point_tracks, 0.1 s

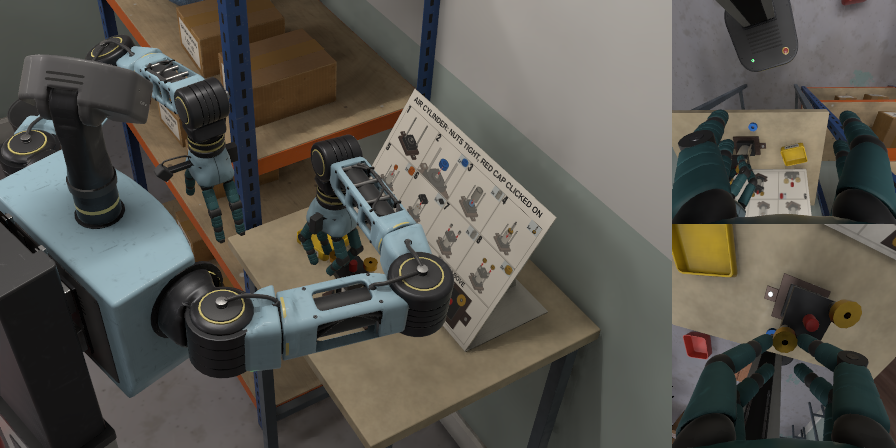R -12 61 1559, -6 76 65, 76 45 -46, 23, tips 19 -18 132, 19 21 131, -19 19 131, -19 -19 131. L -209 -27 1503, -1 72 69, -48 -61 63, 112, tips 19 66 131, 19 -66 131, -19 -66 131, -19 66 131. Base. Camera 1255, 1 -72 -69
0: (332.2, 205.1, 1.481)
1: (319.1, 251.5, 1.569)
2: (337.5, 262.9, 1.549)
3: (0.019, -0.018, 0.132)
4: (0.019, 0.021, 0.131)
5: (-0.019, 0.019, 0.131)
6: (-0.019, -0.019, 0.131)
10: (207.1, 152.9, 1.419)
11: (198.9, 184.8, 1.544)
12: (229.3, 230.6, 1.461)
13: (0.019, 0.066, 0.131)
14: (0.019, -0.066, 0.131)
15: (-0.019, -0.066, 0.131)
16: (-0.019, 0.066, 0.131)
base: (0.000, 0.000, 0.000)

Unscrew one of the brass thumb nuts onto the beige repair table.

0: (331.9, 205.2, 1.481)
1: (322.1, 253.6, 1.565)
2: (334.0, 261.0, 1.552)
3: (0.019, -0.014, 0.130)
4: (0.019, 0.011, 0.129)
5: (-0.019, 0.014, 0.130)
6: (-0.019, -0.014, 0.130)
10: (206.8, 152.8, 1.420)
11: (198.7, 184.7, 1.544)
12: (229.1, 230.5, 1.461)
